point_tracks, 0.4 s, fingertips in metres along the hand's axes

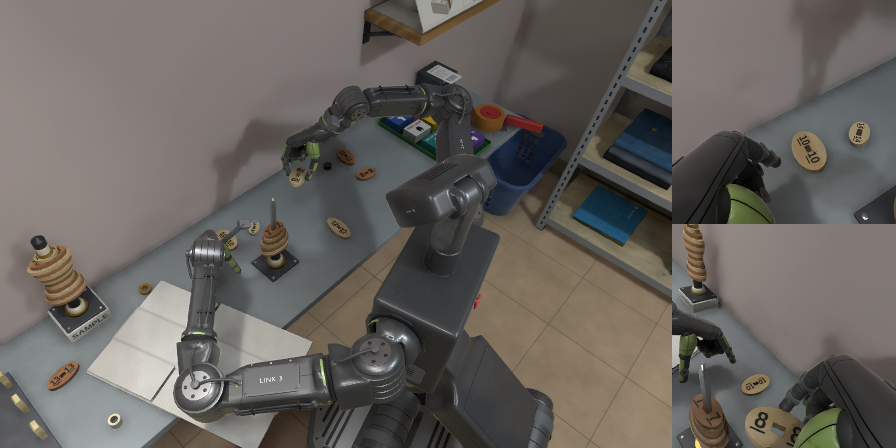R -94 -127 1278, -15 88 45, -96 -24 14, 21, tips 15 22 124, 15 72 125, 6 44 65, -10 43 57, -22 41 52. L -284 81 1314, 23 45 86, 63 60 -48, 65, tips 15 8 124, 15 -101 125, 6 -44 74, -10 -40 66, -22 -39 60. Base. Camera 1123, 6 -67 -74
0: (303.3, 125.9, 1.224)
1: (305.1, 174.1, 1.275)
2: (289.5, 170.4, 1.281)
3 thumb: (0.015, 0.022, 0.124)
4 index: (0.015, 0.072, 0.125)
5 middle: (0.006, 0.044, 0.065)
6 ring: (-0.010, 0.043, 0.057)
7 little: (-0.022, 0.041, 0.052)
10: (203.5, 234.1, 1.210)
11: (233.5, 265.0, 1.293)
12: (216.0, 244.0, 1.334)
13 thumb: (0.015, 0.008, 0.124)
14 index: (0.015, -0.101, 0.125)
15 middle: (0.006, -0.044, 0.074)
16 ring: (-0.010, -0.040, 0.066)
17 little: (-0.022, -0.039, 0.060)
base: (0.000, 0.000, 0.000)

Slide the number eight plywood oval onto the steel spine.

0: (296.4, 128.0, 1.159)
1: (287.8, 176.7, 1.212)
2: (279.9, 171.6, 1.223)
3 thumb: (0.016, 0.032, 0.122)
4 index: (0.017, 0.061, 0.123)
5 middle: (0.006, 0.045, 0.063)
6 ring: (-0.010, 0.043, 0.056)
7 little: (-0.022, 0.042, 0.051)
10: (203.5, 234.2, 1.210)
11: (233.4, 265.0, 1.293)
12: (216.0, 244.1, 1.334)
13 thumb: (0.014, 0.008, 0.124)
14 index: (0.015, -0.101, 0.126)
17 little: (-0.021, -0.039, 0.060)
